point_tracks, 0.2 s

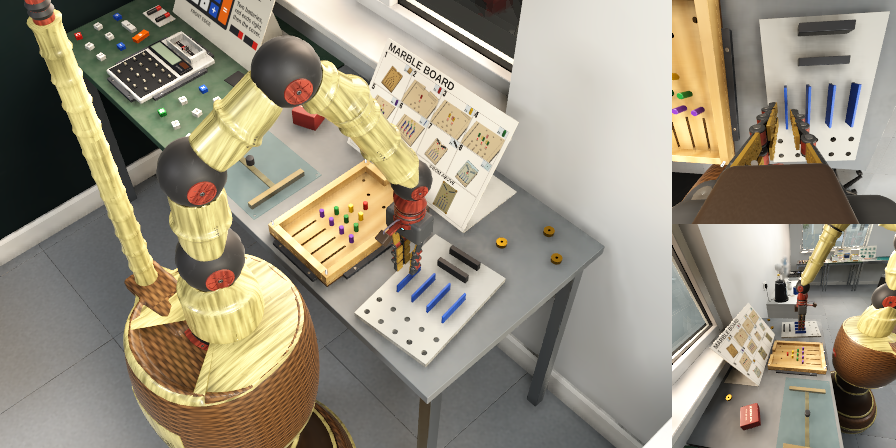R 159 87 1767, 5 63 78, 74 50 -45, 20. Camera 1499, -5 -64 -77
0: (408.2, 228.5, 1.673)
1: (399.9, 257.5, 1.775)
2: (414.0, 266.9, 1.758)

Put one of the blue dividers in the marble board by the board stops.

0: (408.8, 232.5, 1.681)
1: (400.9, 261.5, 1.783)
2: (414.9, 270.9, 1.765)
